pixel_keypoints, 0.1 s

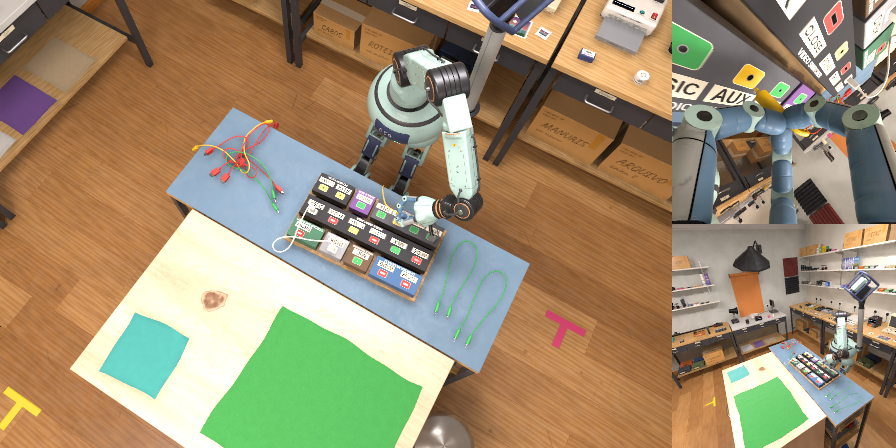R 202 -29 1668, -71 10 70, -68 -37 -64, 0, tips 0 -7 131, 8 3 135, -8 2 135. Base. Camera 1626, 2 -38 -92

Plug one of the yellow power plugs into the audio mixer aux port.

R592479500565489505557482495t500519483i470485464m531485463 B500500500
